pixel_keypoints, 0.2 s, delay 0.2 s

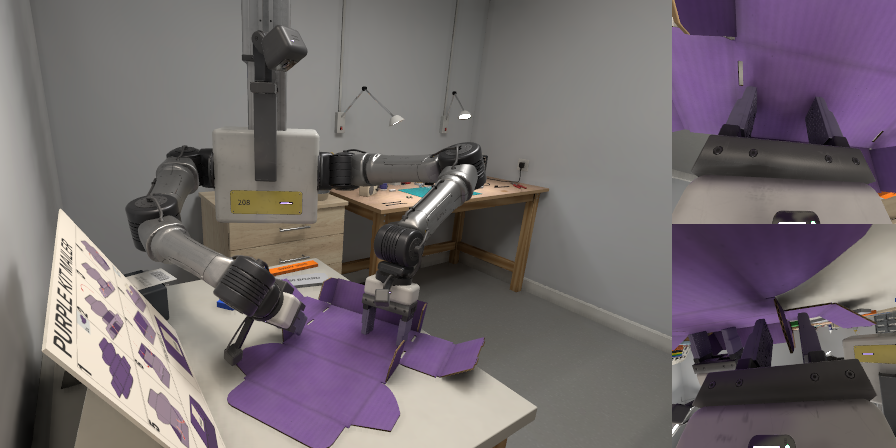R -89 186 758, 32 51 80, -87 -17 46, 34. L 96 211 769, -14 98 11, -87 -18 47, 62. Base. Camera 437, 4 -96 -29

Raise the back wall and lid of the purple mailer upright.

R425610508458646517449642497 L556577507527656509567676505 B500500500
